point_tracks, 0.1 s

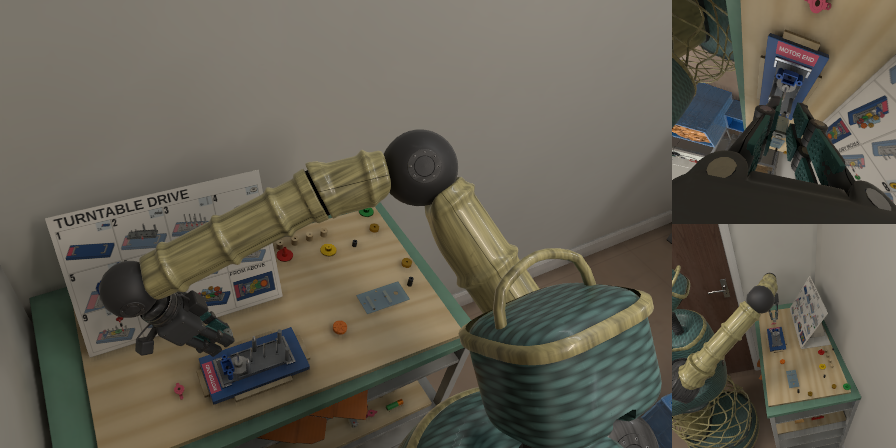R -223 211 1036, 41 48 78, -43 -65 63, 19. Camera 1059, 8 -70 -71
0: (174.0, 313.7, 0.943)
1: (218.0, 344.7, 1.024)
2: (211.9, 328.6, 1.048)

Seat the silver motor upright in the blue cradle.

0: (168.4, 334.0, 0.963)
1: (214.3, 357.8, 1.048)
2: (209.7, 344.7, 1.066)
